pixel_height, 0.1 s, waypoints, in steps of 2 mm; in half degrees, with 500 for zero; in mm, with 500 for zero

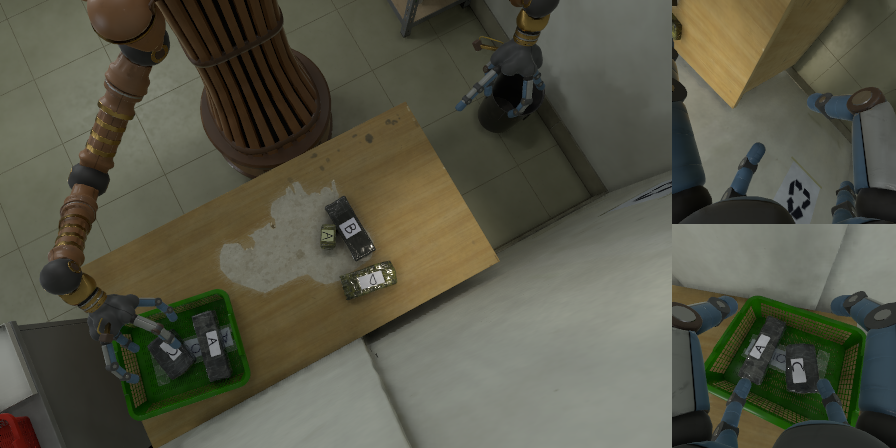R -487 1129 -141, 51 61 -61, -82 56 -13, 157, tips 0 -88 179, 89 0 179, 0 89 179, -88 0 179. L 459 1153 537, -5 86 -50, -42 44 80, 87, tips 0 54 179, 146 0 157, 0 -53 179, -144 0 160. Camera 2082, -1 99 15, 100 1 0

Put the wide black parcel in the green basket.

R153326486501500500501t500500500i500500500m500500500r500500500 L500100464500499500500t500501500i500500501m500500500r498500499
